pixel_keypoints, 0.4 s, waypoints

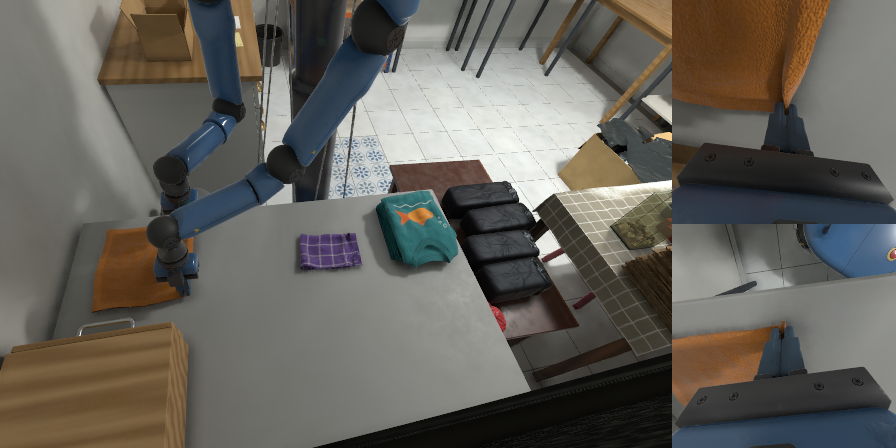R -461 -7 1034, -16 59 80, 95 -12 28, 5. L -409 178 904, -12 71 69, 97 -7 23, 4. Base. Camera 900, 10 -58 -81

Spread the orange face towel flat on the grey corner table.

R365455510365494508377491511 L366550515375592511369593513 B500500500
